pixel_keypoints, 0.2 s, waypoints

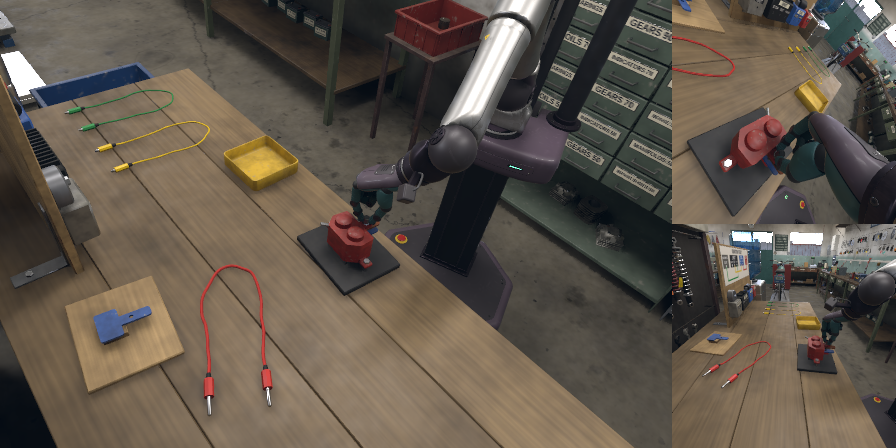R 62 -13 946, -9 70 71, -86 -41 29, 0, tips 14 37 123, 19 58 125, 6 44 72, -10 40 64, -21 39 57. Base. Camera 741, 9 -70 -71

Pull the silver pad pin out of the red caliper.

R540417500t506529486i503470484m500500498r500500498l500501498 B500500500
